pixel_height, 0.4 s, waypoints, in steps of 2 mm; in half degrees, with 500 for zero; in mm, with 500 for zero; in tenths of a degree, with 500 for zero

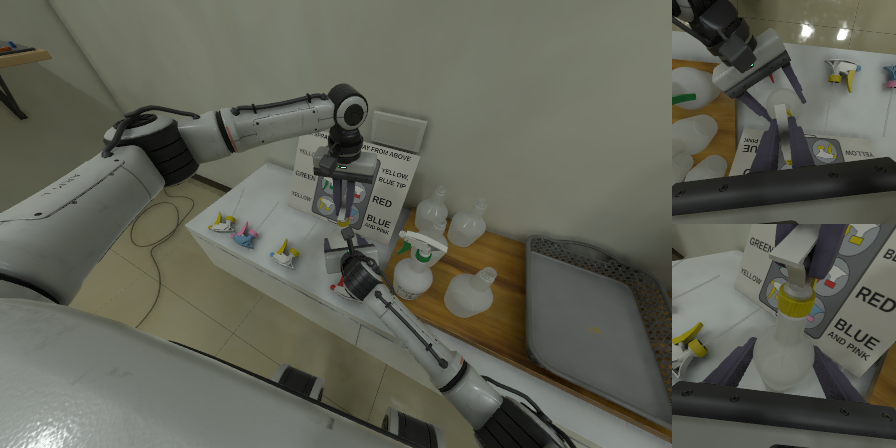R 20 552 425, -13 56 82, 99 0 16, 87. L 20 414 418, 1 100 2, -97 0 25, 15. Base. Camera 997, 0 74 67, 100 0 0

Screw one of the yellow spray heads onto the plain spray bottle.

R341240222499500500494 L342210292499578502485 B500500500
